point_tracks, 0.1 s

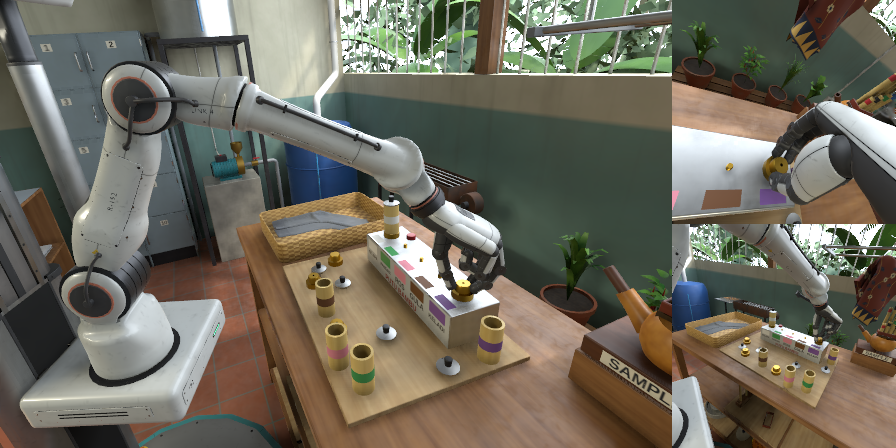R 261 118 738, 7 90 43, 99 -2 -13, 22, tips 21 44 177, 35 87 179, 9 88 178, -14 60 80, -31 59 72. Base. Camera 568, -7 -91 -42
0: (467.1, 228.3, 0.686)
1: (451.4, 280.4, 0.740)
2: (472.8, 280.4, 0.735)
3: (0.021, 0.044, 0.177)
4: (0.035, 0.087, 0.179)
5: (0.009, 0.088, 0.178)
6: (-0.014, 0.060, 0.080)
7: (-0.031, 0.059, 0.072)
base: (0.000, 0.000, 0.000)

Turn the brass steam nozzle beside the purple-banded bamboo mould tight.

0: (467.0, 227.4, 0.687)
1: (455.1, 279.0, 0.742)
2: (469.2, 280.6, 0.734)
3: (0.023, 0.060, 0.172)
4: (0.033, 0.077, 0.176)
5: (0.009, 0.082, 0.175)
6: (-0.015, 0.060, 0.080)
7: (-0.030, 0.059, 0.072)
